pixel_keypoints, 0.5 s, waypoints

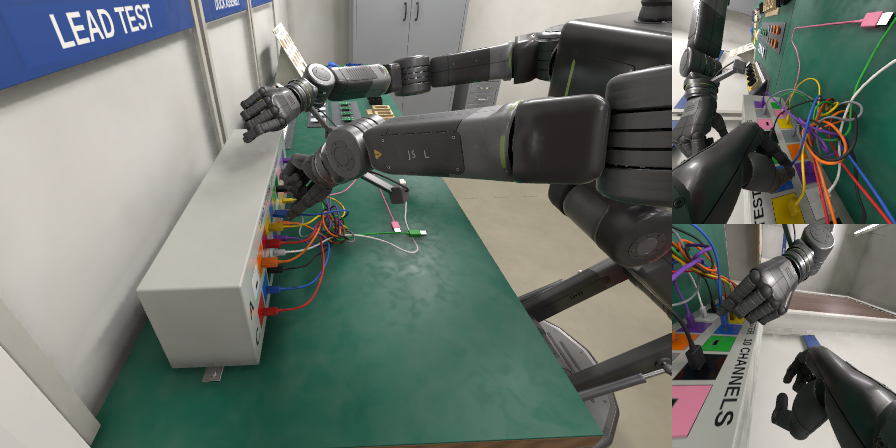R -175 -154 650, -82 57 -6, 20 20 -96, 6, tips 17 32 106, 18 62 108, 6 43 74, -10 40 66, -21 39 59. L -80 -24 633, -62 66 43, 3 56 -83, 0, tips 16 -39 125, 17 -51 125, 7 -44 69, -10 -41 62, -21 -40 55. Base. Camera 431, -2 -83 -56

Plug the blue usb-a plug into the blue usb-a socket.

R458323501405376497405376505t500499500i500500500m500500500r500500500l500500500 L491406501450482500451474500t501478491i504521490m500500495r500499495l500499497 B500500500
